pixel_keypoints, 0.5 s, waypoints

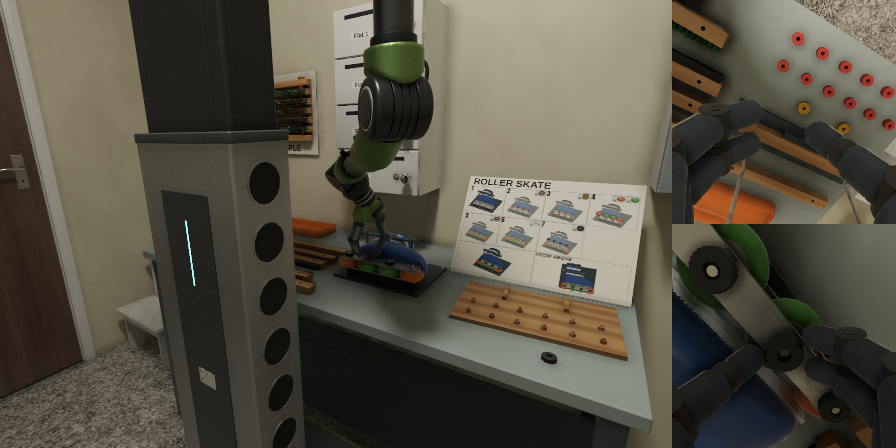R 91 80 1003, 2 97 25, -93 11 -36, 25, tips 0 -22 145, 12 20 146, -12 20 146. L -419 -152 1178, 2 97 26, -98 -3 20, 28, tips 0 23 146, 12 -22 146, -12 -22 146. Base. Camera 426, -3 -97 -26

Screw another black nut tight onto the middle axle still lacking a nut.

R532479499533540509530546491t500501500i500499500m500500500 L366372499363428501378428498t500501500i500500500m500499500 B500500500
